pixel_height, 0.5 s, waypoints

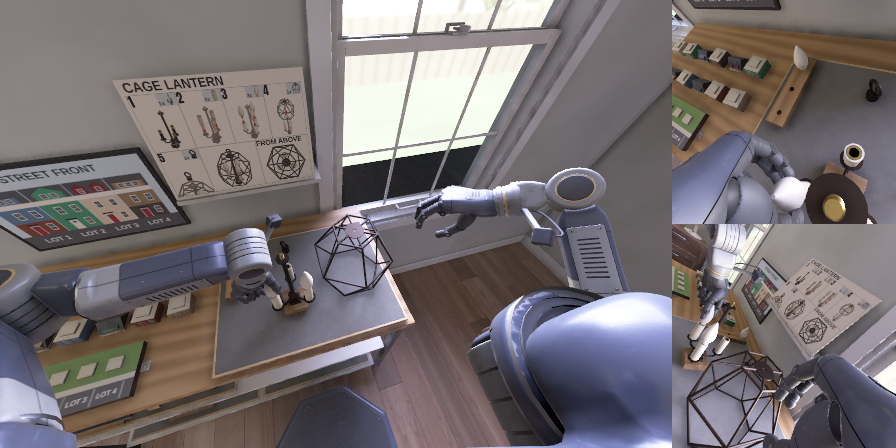R 222 393 349, -32 94 14, -86 -35 37, 36, tips 15 21 124, 23 72 125, 6 72 125, -10 40 66, -21 39 59. L -167 533 263, 36 93 2, 89 -34 -29, 29, tips 15 -24 124, 23 -69 125, 6 -68 125, -9 -40 65, -21 -39 59. Base. Camera 706, 0 74 68, 100 0 0

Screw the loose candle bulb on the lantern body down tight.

R430227314500500500499t500500500i501500500m500500500r500501499l500500499 L270288173499627499484t501476494i499511497m499511496r500500494l501499496 B500500500
